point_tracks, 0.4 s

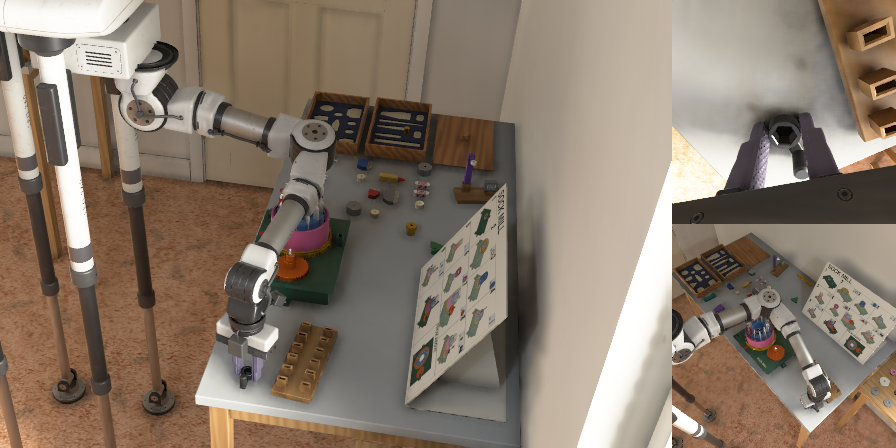R -172 287 1718, -5 81 59, 90 30 -33, 28. Base. Camera 1272, 5 -80 -59
0: (246.2, 324.3, 1.647)
1: (236.2, 365.2, 1.726)
2: (257.6, 373.9, 1.710)
base: (0.000, 0.000, 0.000)

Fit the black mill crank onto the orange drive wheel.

0: (246.5, 320.1, 1.642)
1: (242.7, 363.9, 1.716)
2: (251.7, 367.5, 1.709)
